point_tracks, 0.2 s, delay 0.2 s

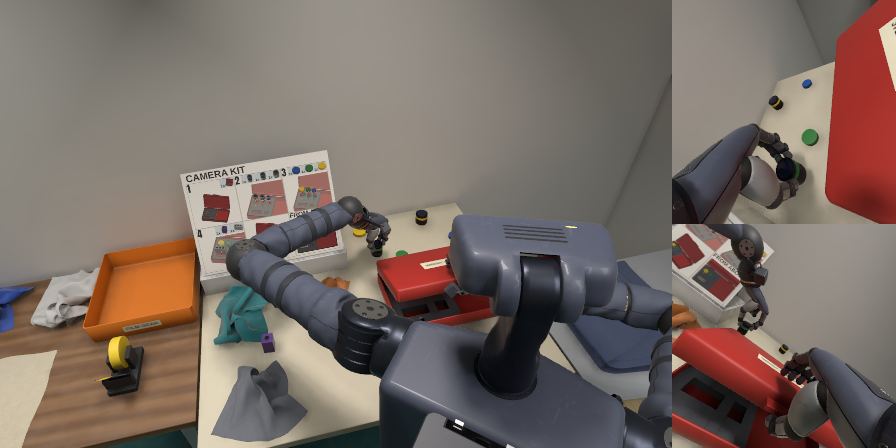R 304 135 1086, 0 51 86, -21 -84 50, 59, tips 15 10 124, 21 84 125, 4 84 125, -13 85 121, -27 87 109. L 124 61 1297, 7 76 65, -62 54 -57, 27, tips 15 -25 124, 24 -67 126, 7 -67 125, -10 -41 56, -22 -42 51. Base. Camera 977, -7 -76 -64
0: (468.4, 255.3, 0.982)
1: (461.2, 290.9, 1.066)
2: (450.2, 262.4, 1.105)
3: (0.015, 0.010, 0.124)
4: (0.021, 0.084, 0.125)
5: (0.004, 0.084, 0.125)
6: (-0.013, 0.085, 0.121)
7: (-0.027, 0.087, 0.109)
10: (375.9, 212.3, 1.220)
11: (371.7, 247.7, 1.284)
12: (380.5, 238.9, 1.310)
13: (0.015, -0.025, 0.124)
14: (0.024, -0.067, 0.126)
15: (0.007, -0.067, 0.125)
16: (-0.010, -0.041, 0.056)
17: (-0.022, -0.042, 0.051)
base: (0.000, 0.000, 0.000)

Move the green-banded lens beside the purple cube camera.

0: (468.3, 255.2, 0.983)
1: (460.9, 290.3, 1.067)
2: (450.2, 262.8, 1.105)
3: (0.015, 0.013, 0.125)
5: (0.004, 0.085, 0.125)
10: (360.0, 216.4, 1.176)
11: (357.8, 251.1, 1.245)
12: (365.0, 245.2, 1.262)
13: (0.016, -0.039, 0.121)
14: (0.023, -0.060, 0.124)
15: (0.006, -0.060, 0.123)
16: (-0.010, -0.043, 0.056)
17: (-0.021, -0.042, 0.051)
